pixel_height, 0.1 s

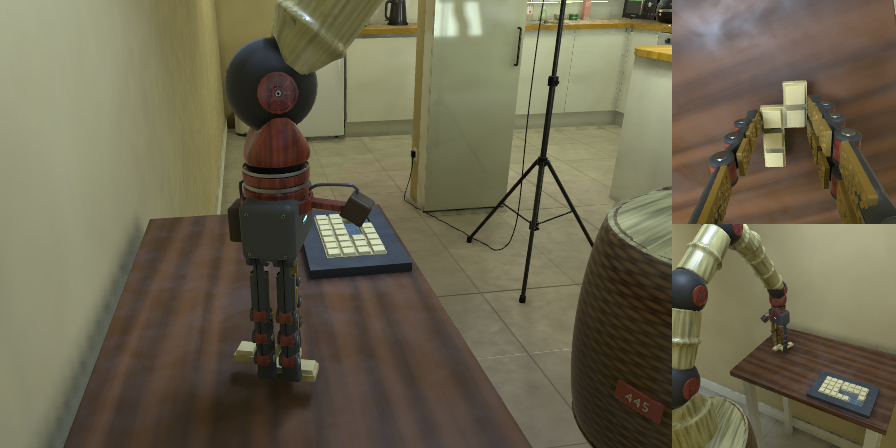R -58 362 525, 0 100 0, -16 0 -99, 46. Camera 414, 0 39 92, 100 1 0

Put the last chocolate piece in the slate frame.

R294314068500481500492
